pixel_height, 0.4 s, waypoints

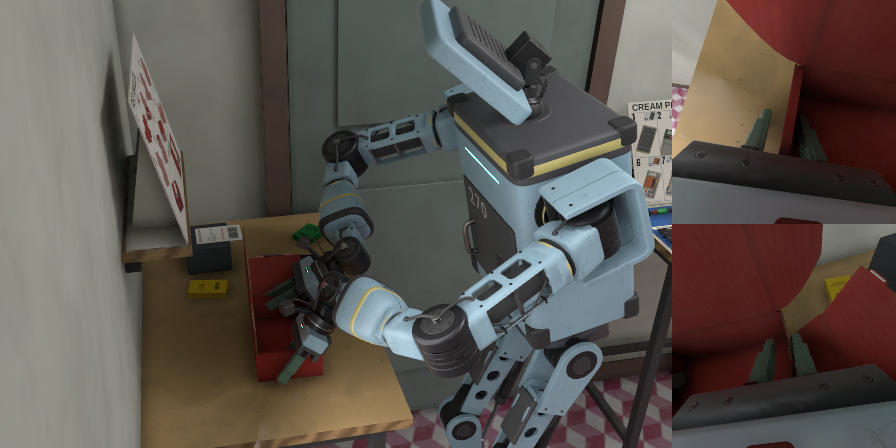R -143 1034 1456, -87 48 -14, -16 -1 99, 24. L -106 1064 1249, -56 80 -21, -16 14 98, 35. Base. Camera 1089, 0 50 87, 100 0 0

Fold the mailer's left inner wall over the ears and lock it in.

R287279093503500481500 L281370020511499505495 B500500500
